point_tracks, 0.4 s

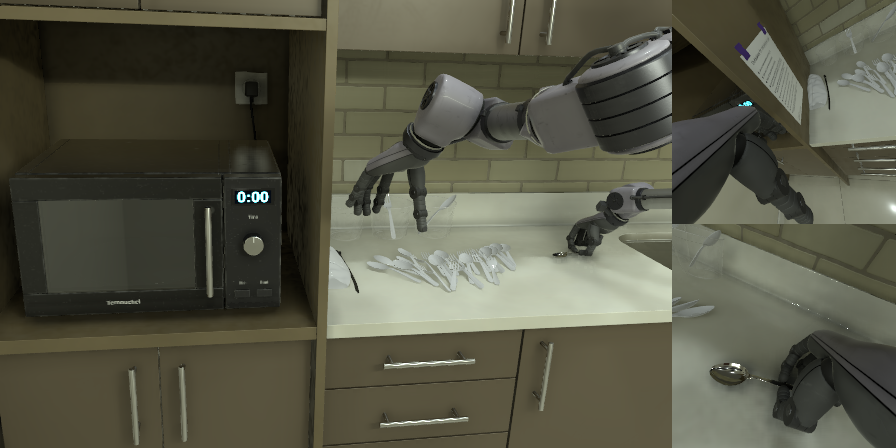R 654 83 1718, -32 93 19, -24 -27 93, 0, tips 16 34 108, 21 53 110, 5 44 66, -12 42 58, -27 39 53. L 99 -14 1054, -4 95 30, 64 25 -72, 96, tips 15 12 123, 26 -105 124, 5 -106 125, -16 -106 122, -40 -102 103. Base. Camera 574, 4 -95 -30
0: (593.5, 212.3, 1.695)
1: (578.2, 254.8, 1.709)
2: (573.9, 252.4, 1.727)
3: (0.016, 0.034, 0.108)
4: (0.021, 0.053, 0.110)
5: (0.005, 0.044, 0.066)
6: (-0.012, 0.042, 0.058)
7: (-0.027, 0.039, 0.053)
10: (399.6, 143.4, 1.018)
11: (420.5, 223.7, 1.012)
12: (370.9, 206.6, 1.096)
13: (0.015, 0.012, 0.123)
14: (0.026, -0.105, 0.124)
15: (0.005, -0.106, 0.125)
16: (-0.016, -0.106, 0.122)
17: (-0.040, -0.102, 0.103)
base: (0.000, 0.000, 0.000)

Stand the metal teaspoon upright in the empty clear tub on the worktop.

0: (593.5, 212.3, 1.695)
1: (579.8, 255.6, 1.702)
2: (572.2, 251.5, 1.734)
3: (0.016, 0.026, 0.108)
4: (0.023, 0.066, 0.110)
5: (0.005, 0.044, 0.072)
6: (-0.012, 0.041, 0.065)
7: (-0.027, 0.038, 0.059)
